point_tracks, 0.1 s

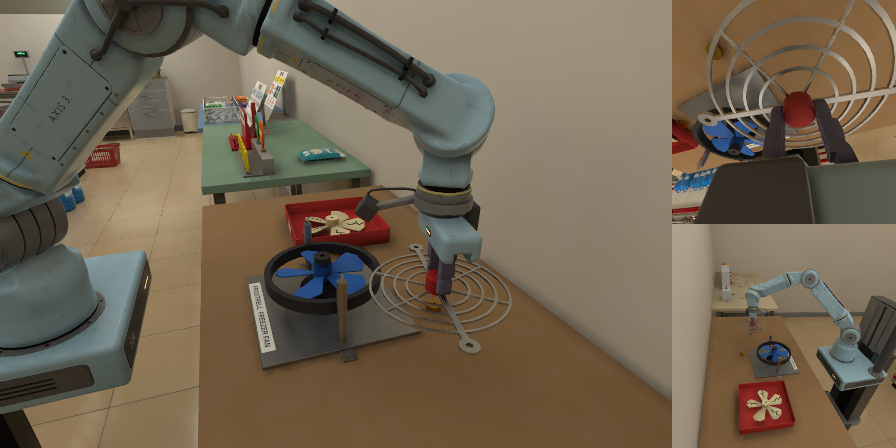R 132 60 506, 2 91 42, 7 42 -91, 30. Base. Camera 429, -2 -91 -41
0: (443.2, 182.5, 0.456)
1: (428.7, 259.0, 0.529)
2: (440.4, 278.9, 0.483)
base: (0.000, 0.000, 0.000)

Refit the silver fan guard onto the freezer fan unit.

0: (405.2, 166.0, 0.490)
1: (395.9, 241.8, 0.558)
2: (404.3, 255.2, 0.522)
